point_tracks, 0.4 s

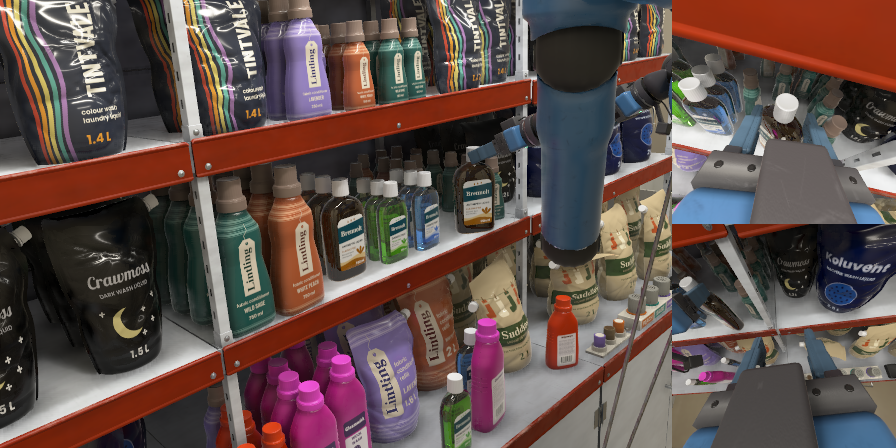R 600 -218 1417, -50 46 73, 71 -26 65, 57. L 338 -162 1409, -62 27 73, 69 -26 68, 59. Base. Camera 810, -8 -96 -28
0: (637.7, 97.7, 1.330)
1: (585.6, 131.8, 1.392)
2: (600.0, 126.7, 1.442)
10: (525.9, 133.3, 1.320)
11: (490.3, 149.8, 1.435)
12: (472.3, 155.9, 1.382)
base: (0.000, 0.000, 0.000)

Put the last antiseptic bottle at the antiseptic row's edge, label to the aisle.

0: (637.8, 97.7, 1.329)
1: (585.7, 131.8, 1.392)
2: (600.1, 126.7, 1.442)
10: (517.4, 132.8, 1.333)
11: (478.7, 150.5, 1.436)
12: (469.1, 153.7, 1.407)
